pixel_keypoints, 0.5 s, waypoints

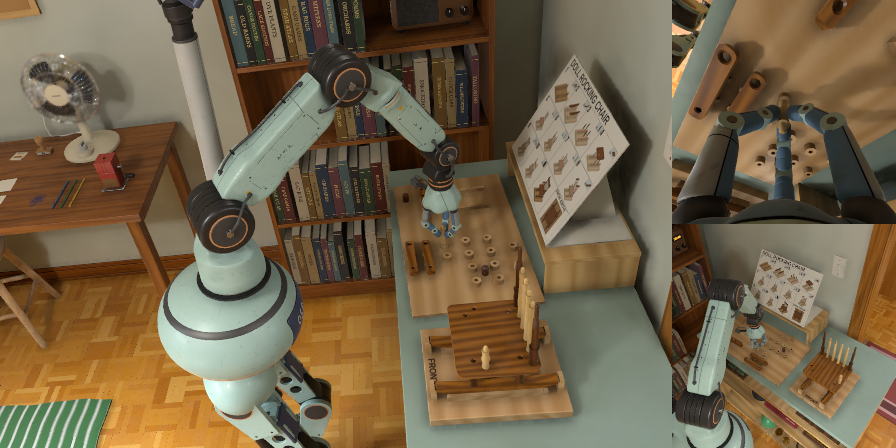R 276 17 1668, 14 76 63, 97 -23 6, 9, tips 0 -13 146, 10 6 146, -11 6 146. Base. Camera 1165, -15 -76 -63

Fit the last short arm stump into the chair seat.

R603437480601495481609492481t500512494i485492490m515492491 B500500500
